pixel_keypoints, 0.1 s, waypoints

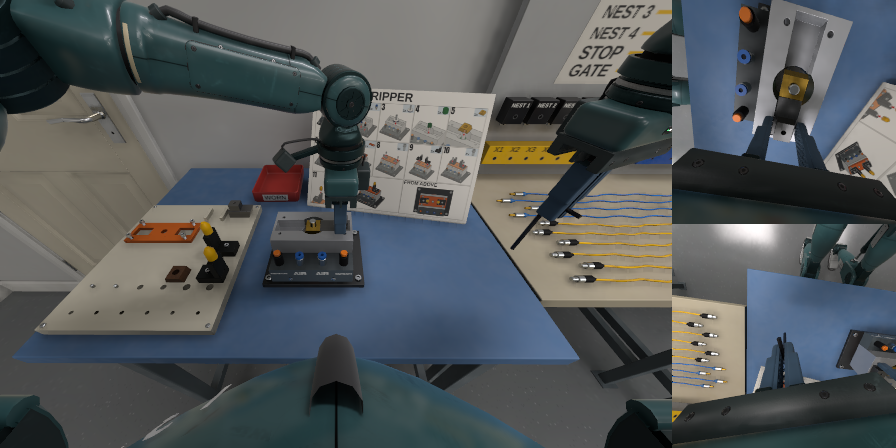R 275 -20 281, -1 71 70, -93 24 -26, 4. L 8 -7 422, 0 73 68, 0 -68 73, 32. Base. Head 0 43. Camera 1245, 0 -73 -68

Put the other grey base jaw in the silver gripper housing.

R812317499722471497712477500 L501382455500463470500492457 B500500500 E503498
